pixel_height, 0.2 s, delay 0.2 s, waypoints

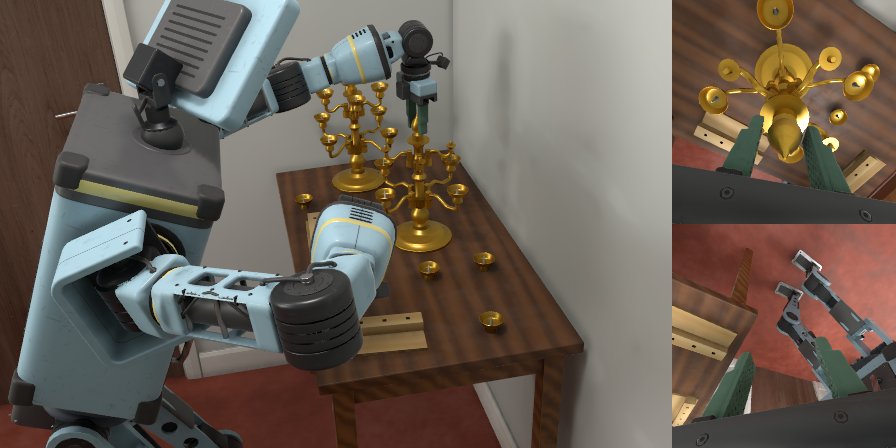R -73 802 1088, -27 95 16, -61 -4 -79, 60. L 134 748 1735, 0 100 0, 41 0 -91, 40. Base. Camera 1055, -4 50 87, 100 8 0

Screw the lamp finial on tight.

R329313254500500500500 L416124307500456500460 B500500500
